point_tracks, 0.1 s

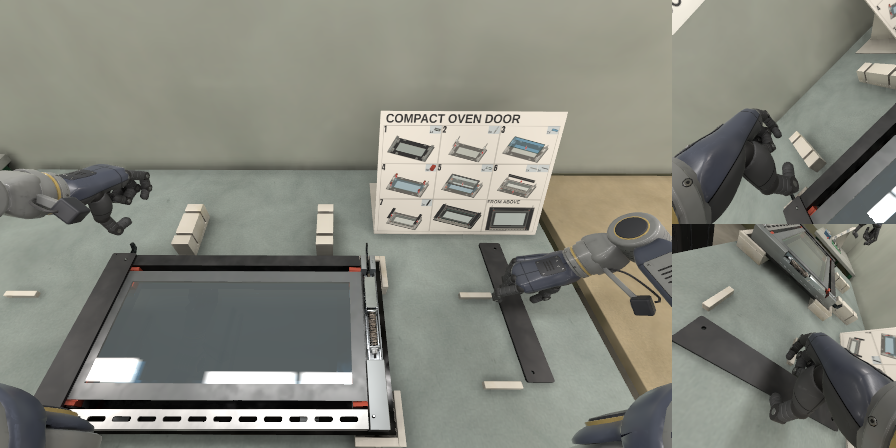R 386 164 645, 0 63 78, -100 -1 0, 39, tips 15 10 114, 15 84 116, 6 44 74, -10 40 66, -21 39 60. L -367 -23 558, 5 49 87, -26 85 -46, 26, tips 16 -18 106, 16 -76 108, 6 -44 74, -10 -40 66, -21 -39 60. Base. Head 0 51. Camera 1453, 0 -62 -78
0: (545.0, 271.1, 0.551)
1: (528.0, 299.3, 0.645)
2: (500.7, 299.0, 0.645)
3: (0.015, 0.010, 0.114)
4: (0.015, 0.084, 0.116)
5: (0.006, 0.044, 0.074)
6: (-0.010, 0.040, 0.066)
7: (-0.021, 0.039, 0.060)
10: (88.3, 168.8, 0.453)
11: (130.8, 221.0, 0.547)
12: (144.8, 200.3, 0.569)
13: (0.016, -0.018, 0.106)
14: (0.016, -0.076, 0.108)
15: (0.006, -0.044, 0.074)
16: (-0.010, -0.040, 0.066)
17: (-0.021, -0.039, 0.060)
base: (0.000, 0.000, 0.000)
head: (-0.001, 0.895)

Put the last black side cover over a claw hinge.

0: (541.5, 274.4, 0.561)
1: (525.3, 301.6, 0.654)
2: (498.3, 301.3, 0.654)
10: (88.3, 169.0, 0.454)
11: (130.8, 221.1, 0.547)
12: (144.8, 200.4, 0.569)
13: (0.016, -0.018, 0.107)
14: (0.016, -0.075, 0.108)
